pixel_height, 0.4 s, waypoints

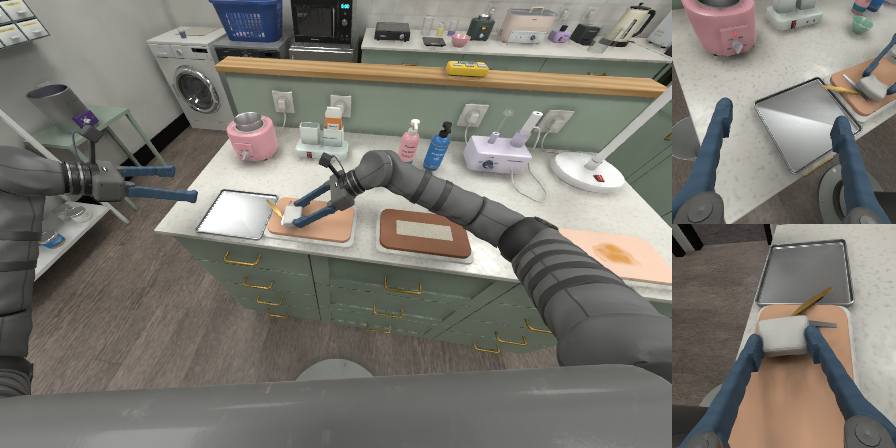R -100 476 414, -82 57 -6, -7 0 100, 53. L -405 393 444, 57 58 58, 71 0 -70, 124. Camera 530, 0 79 62, 100 0 0

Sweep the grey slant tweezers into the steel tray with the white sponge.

R263208067500496498499 L179182137500500500500
